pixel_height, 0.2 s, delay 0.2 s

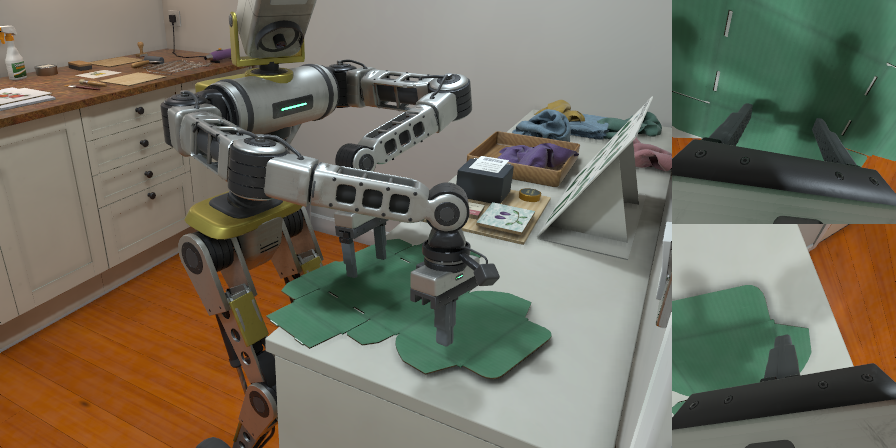R 172 540 733, 5 99 -12, -72 -5 -69, 0. L 66 566 1014, 12 99 -10, -65 0 -76, 85. Base. Camera 597, 0 43 90, 100 -1 0

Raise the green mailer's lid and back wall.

R457368019496498499501 L367270012500499501500 B500500500
